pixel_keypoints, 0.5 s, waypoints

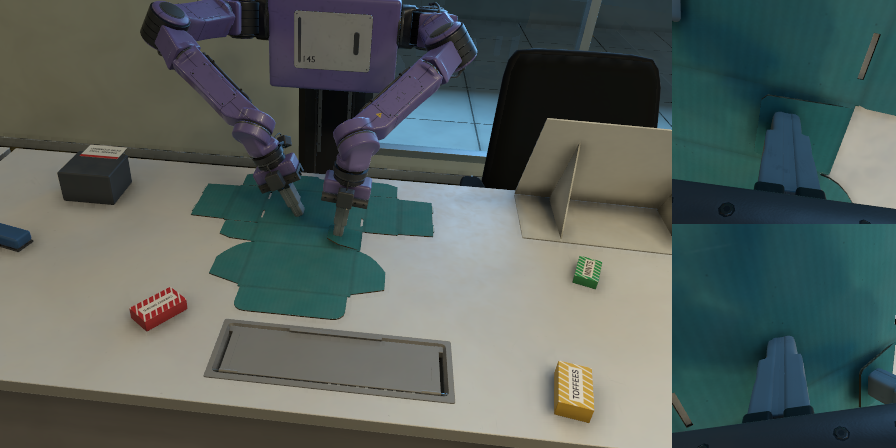R -86 -34 1376, 42 80 43, 90 -31 -30, 0. L 7 9 1300, -16 82 55, 98 19 0, 0. Base. Camera 1483, 4 -84 -55

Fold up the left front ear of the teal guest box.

R438416504456485506466480504 L534390552529463549520460549 B500500500
